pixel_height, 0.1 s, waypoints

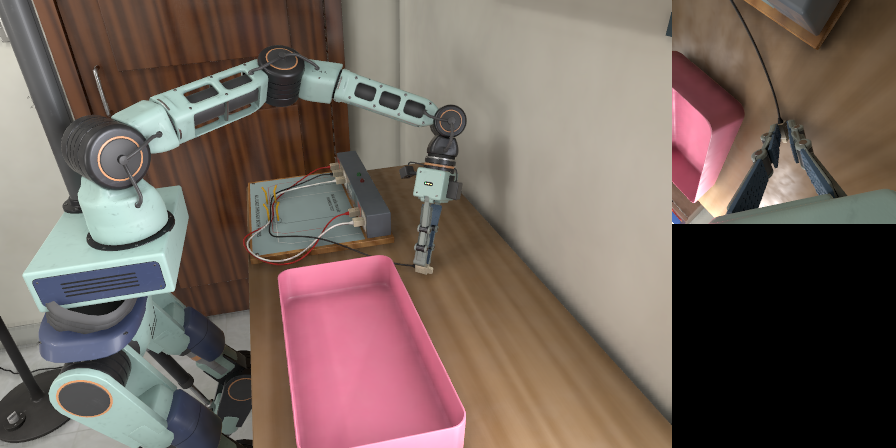R 144 589 862, -22 91 -36, 47 42 77, 15. Base. Camera 621, -4 50 86, 100 7 0

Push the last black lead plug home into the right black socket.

R422256029500502501499 B500500499
